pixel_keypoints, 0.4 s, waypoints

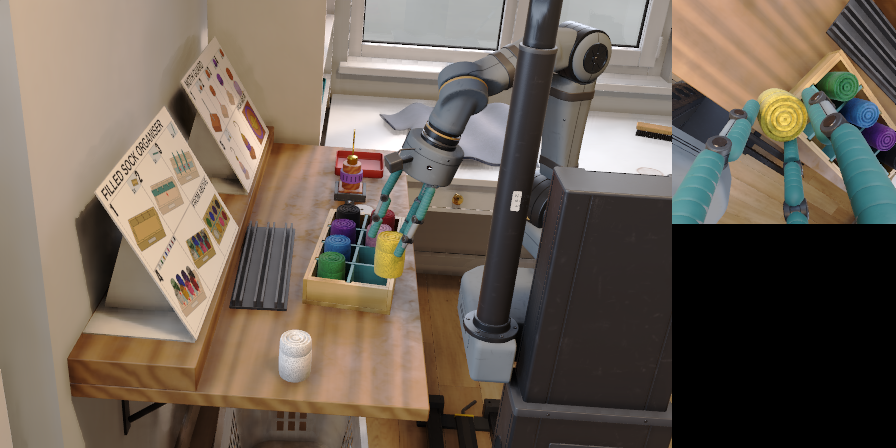R 101 24 1439, -36 82 45, -92 -38 -3, 55. Base. Camera 839, 6 -89 -45

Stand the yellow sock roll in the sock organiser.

R563401590555487589527460603 B500500500
